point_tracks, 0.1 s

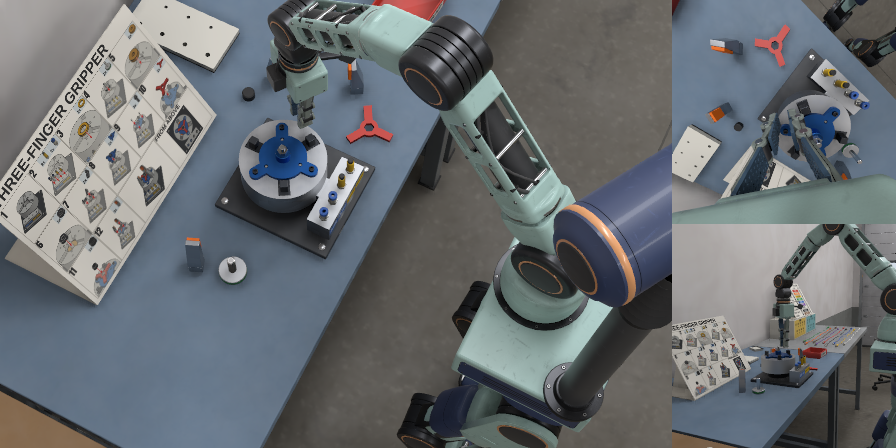R -60 -193 1932, -1 39 92, 44 82 -35, 17. Base. Camera 1849, 1 -39 -92
0: (298.5, 75.2, 1.821)
1: (295.5, 102.7, 1.938)
2: (304.8, 119.5, 1.925)
base: (0.000, 0.000, 0.000)

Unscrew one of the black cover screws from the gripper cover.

0: (280.2, 80.2, 1.821)
1: (279.5, 107.0, 1.938)
2: (286.4, 124.7, 1.924)
